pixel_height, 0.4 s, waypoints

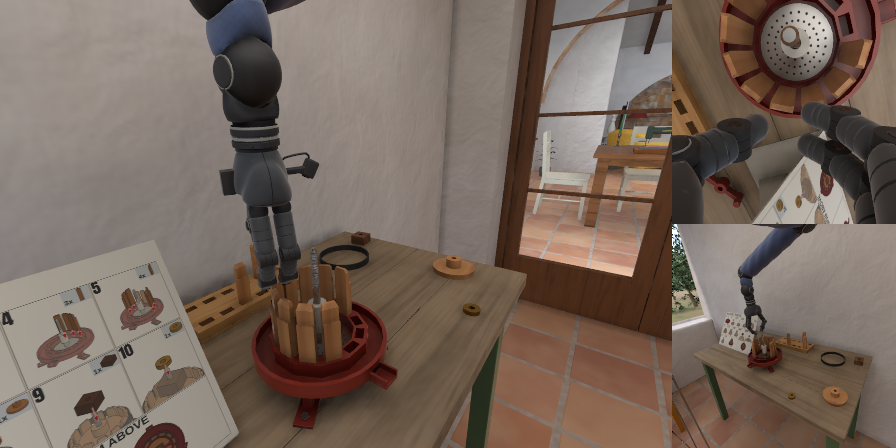R -109 206 432, -3 100 9, 45 9 -89, 25, tips 0 -25 177, 15 24 178, -15 23 178. Base. Camera 418, -1 31 95, 100 5 0

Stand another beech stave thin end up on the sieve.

R242250189491472495501t500500500i500501500m500500500 B500500500
